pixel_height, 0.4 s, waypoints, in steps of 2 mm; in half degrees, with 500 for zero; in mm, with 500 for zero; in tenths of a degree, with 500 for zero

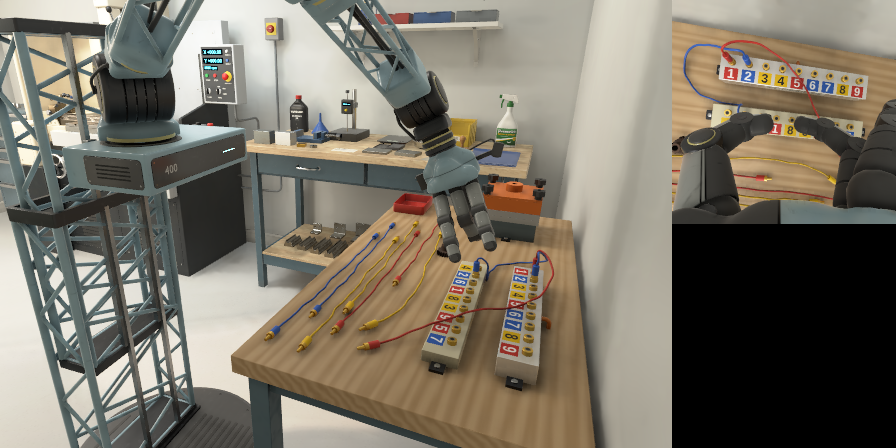R 273 318 803, 43 88 -21, -34 -6 -94, 25, tips 0 -25 158, 30 125 157, 0 23 160, -30 124 157. Base. Camera 1350, 0 35 94, 100 0 0

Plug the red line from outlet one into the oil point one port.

R454244514504465537501t500500500i500499500m500500499r500500500 B500500500
